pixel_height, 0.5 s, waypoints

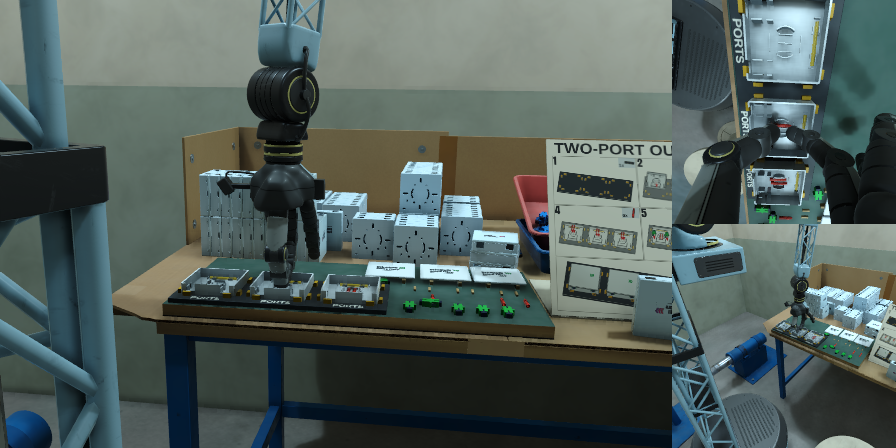R -80 281 926, 0 100 0, 13 0 99, 7, tips 0 -17 176, 30 118 163, 0 13 178, -30 113 166. Base. Camera 339, 0 21 98, 100 -1 0

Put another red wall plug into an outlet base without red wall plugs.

R283271058500500500510t500496500i500505496m500507500r500512492
